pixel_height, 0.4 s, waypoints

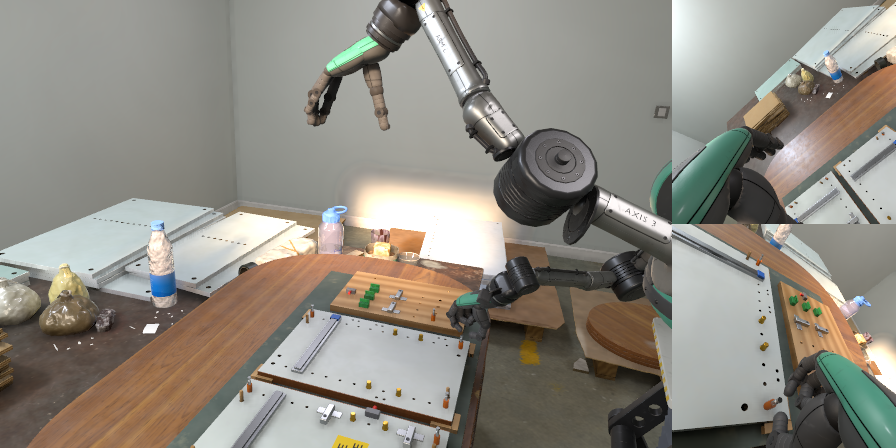R 321 637 1037, -1 100 2, -63 -2 77, 10, tips 18 29 107, 18 64 108, 7 43 74, -10 41 65, -21 39 60. L 28 117 852, 0 100 0, 90 0 -44, 96, tips 15 12 123, 21 -106 124, 4 -106 125, -13 -107 122, -28 -104 102. Base. Camera 884, 1 33 94, 100 -2 0

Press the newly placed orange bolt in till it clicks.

R468338242498500499501t500500500i500500500m500500500r500499500l500500500 L350119768 B500500500
